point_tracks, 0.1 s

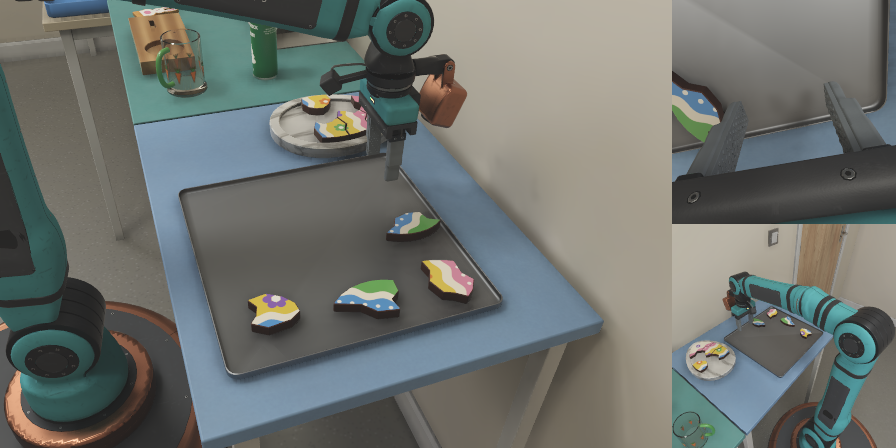R 72 -100 939, -3 77 64, -32 -61 72, 64. Camera 589, 3 -77 -64
0: (387.9, 88.0, 0.862)
1: (391.9, 173.5, 0.909)
2: (371.3, 144.4, 0.969)

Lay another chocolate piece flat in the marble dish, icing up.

0: (413.6, 122.2, 0.814)
1: (416.7, 211.0, 0.860)
2: (394.4, 178.1, 0.921)
